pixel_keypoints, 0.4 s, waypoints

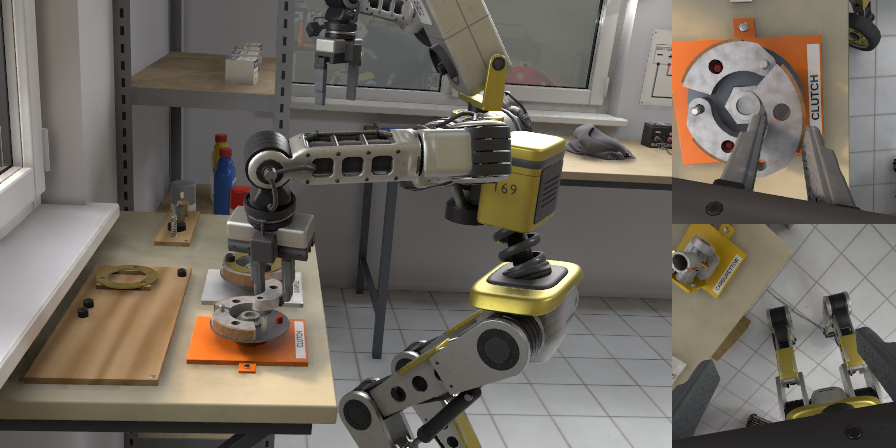R 0 -270 1544, -7 95 31, 54 -22 81, 110. L -89 94 1045, -1 84 54, 98 12 -18, 30. Base. Camera 502, 7 -95 -31

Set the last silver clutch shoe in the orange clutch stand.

R503223500 L439496506456605505431598505 B500500500
